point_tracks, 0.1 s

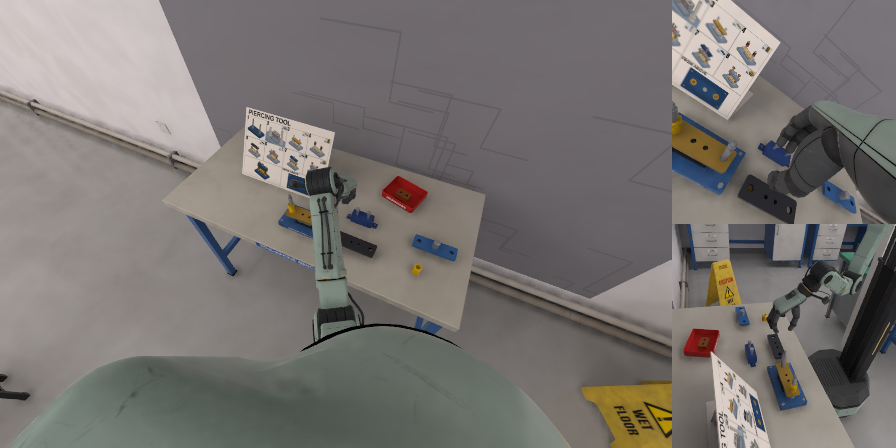R 5 -64 920, 0 58 82, 45 -73 51, 42, tips 20 26 149, 31 87 150, 8 87 150, -13 48 79. Base. Camera 1713, 0 -59 -81
0: (336.4, 178.9, 0.822)
1: (332.2, 210.5, 0.904)
2: (340.4, 197.8, 0.936)
3: (0.020, 0.026, 0.149)
4: (0.031, 0.087, 0.150)
5: (0.008, 0.087, 0.150)
6: (-0.013, 0.048, 0.079)
base: (0.000, 0.000, 0.000)

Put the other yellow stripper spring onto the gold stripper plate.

0: (350.9, 187.7, 0.823)
1: (345.3, 218.6, 0.904)
2: (353.2, 205.8, 0.936)
